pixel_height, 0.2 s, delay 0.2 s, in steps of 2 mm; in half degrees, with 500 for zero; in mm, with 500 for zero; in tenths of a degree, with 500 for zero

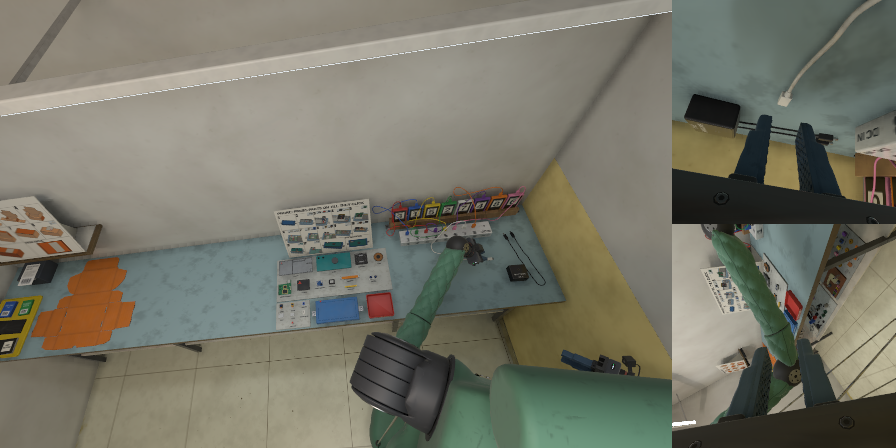R 587 1130 146, -72 43 55, 26 90 -35, 24. L 505 1363 604, 70 71 9, -13 0 99, 23. Base. Camera 1422, -10 85 51, 99 11 0

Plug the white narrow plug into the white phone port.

R565356146500500500500 L486255024500504499500 B500500500
